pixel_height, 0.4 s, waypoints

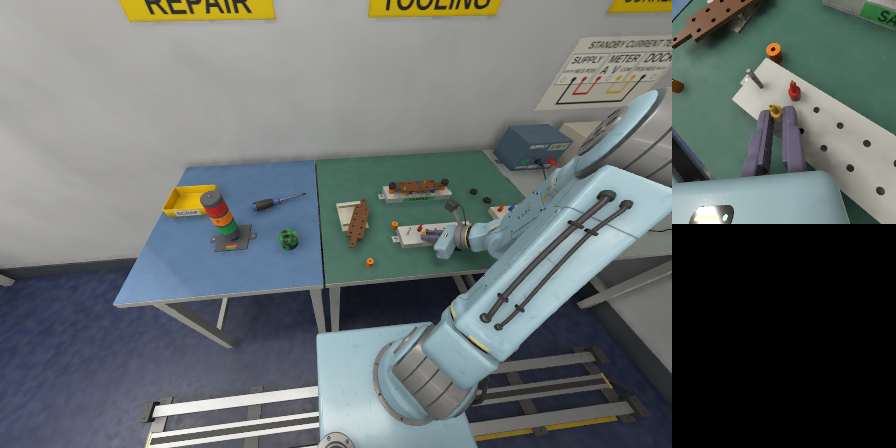R 280 545 417, -64 57 52, 63 0 78, 11. Base. Camera 586, 0 77 64, 100 0 0

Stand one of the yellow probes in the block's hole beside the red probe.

R426234036500500500490 B500500500
